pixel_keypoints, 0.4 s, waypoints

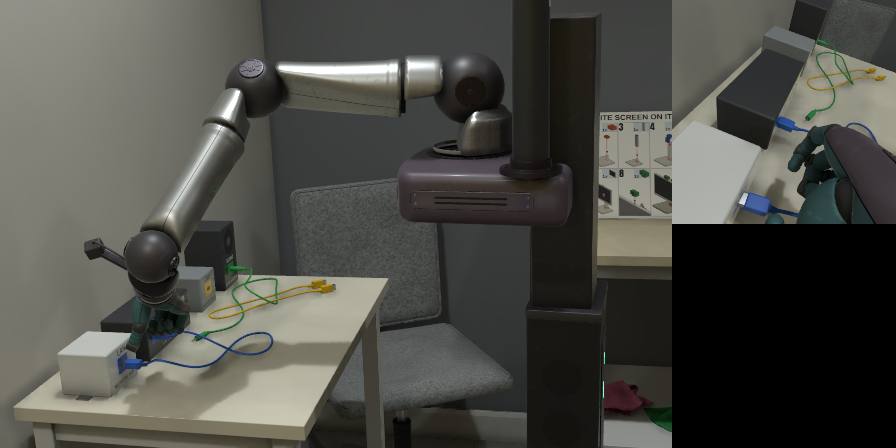R -320 197 1461, -31 89 32, 24 -26 94, 27, tips 17 20 110, 16 78 110, 6 44 76, -10 40 66, -21 39 60. Base. Camera 615, -5 -97 -25

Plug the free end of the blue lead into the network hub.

R325581500303681504312670495t501506496i501489498m500500499r500500500l500500500 B500500500
